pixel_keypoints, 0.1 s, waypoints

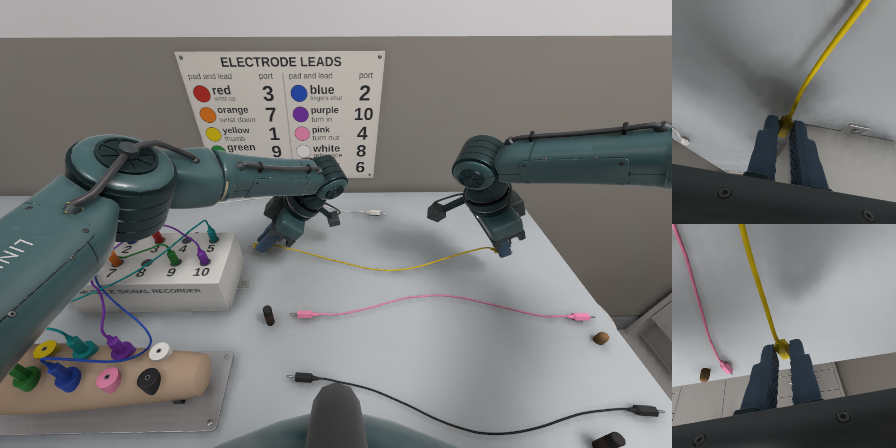R 309 42 565, 49 63 61, -8 -66 75, 13. L -152 39 631, -65 57 50, 0 66 -75, 13. Base. Head 0 42. Camera 484, 0 -74 -67

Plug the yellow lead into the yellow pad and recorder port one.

R644436420651520443647509428 L440414417414488441415478427 B500500500 E498501
